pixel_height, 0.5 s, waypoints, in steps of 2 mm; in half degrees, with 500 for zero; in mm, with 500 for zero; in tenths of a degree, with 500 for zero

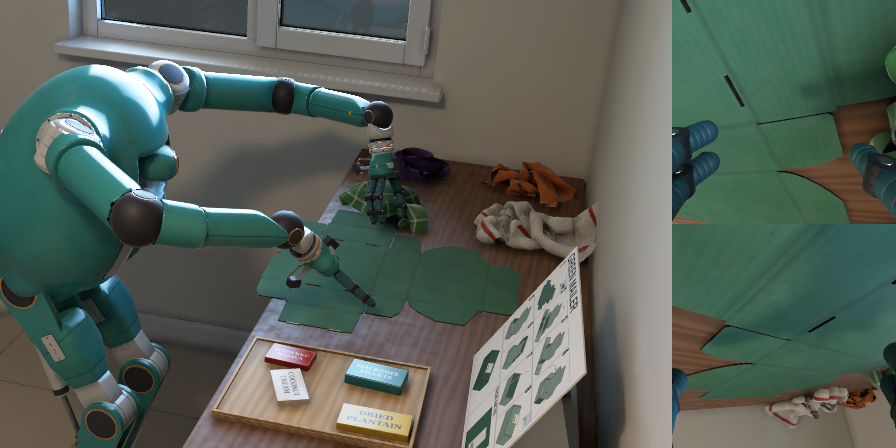R 87 905 1715, 56 67 48, -54 -13 83, 126, tips 0 -75 146, 12 74 147, -12 74 147. L 188 902 2059, 18 92 -34, 58 18 80, 88, tips 0 53 146, 12 -52 147, -12 -52 147. Base. Camera 1787, 3 41 91, 100 -7 0

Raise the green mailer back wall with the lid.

R348280441500500500500t500500500i500500500m500500500 L394219439498484503499t500500500i500500500m500500500
